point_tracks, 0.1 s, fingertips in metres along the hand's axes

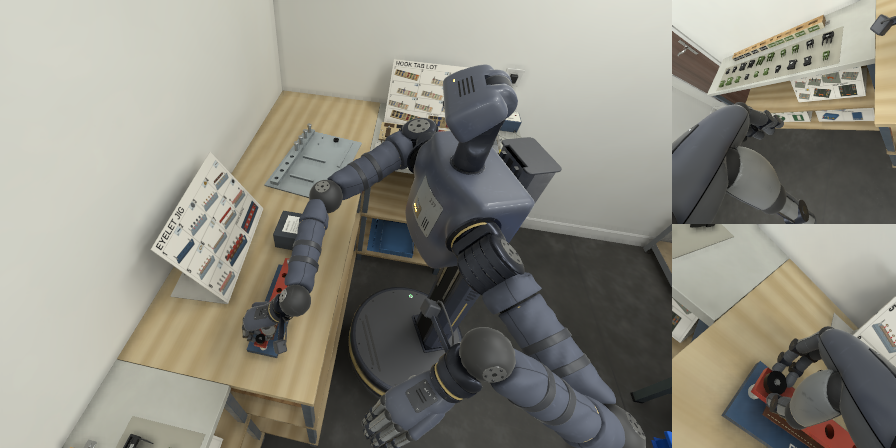R -204 308 926, -2 65 76, -100 -8 4, 18, tips 16 31 124, 25 68 126, 5 60 123, -10 43 56, -22 42 51. L 109 334 605, -2 65 76, 91 -30 29, 96, tips 15 12 123, 21 -106 124, 4 -106 125, -13 -107 122, -28 -104 102. Base. Camera 990, 2 -65 -76
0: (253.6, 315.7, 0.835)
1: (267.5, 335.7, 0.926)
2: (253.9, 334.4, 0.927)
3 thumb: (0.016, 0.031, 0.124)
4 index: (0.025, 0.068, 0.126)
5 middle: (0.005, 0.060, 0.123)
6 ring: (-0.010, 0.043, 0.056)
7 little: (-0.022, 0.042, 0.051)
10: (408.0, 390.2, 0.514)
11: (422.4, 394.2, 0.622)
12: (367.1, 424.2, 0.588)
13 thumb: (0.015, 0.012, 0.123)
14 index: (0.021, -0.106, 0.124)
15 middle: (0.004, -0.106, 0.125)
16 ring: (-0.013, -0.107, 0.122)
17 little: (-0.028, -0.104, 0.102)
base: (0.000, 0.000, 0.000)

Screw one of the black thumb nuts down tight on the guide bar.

0: (253.6, 316.8, 0.834)
1: (268.4, 336.9, 0.924)
2: (253.1, 335.4, 0.926)
3 thumb: (0.017, 0.028, 0.124)
4 index: (0.024, 0.071, 0.126)
5 middle: (0.005, 0.063, 0.123)
6 ring: (-0.011, 0.042, 0.056)
10: (407.8, 391.1, 0.514)
11: (422.3, 394.8, 0.622)
12: (367.0, 425.0, 0.588)
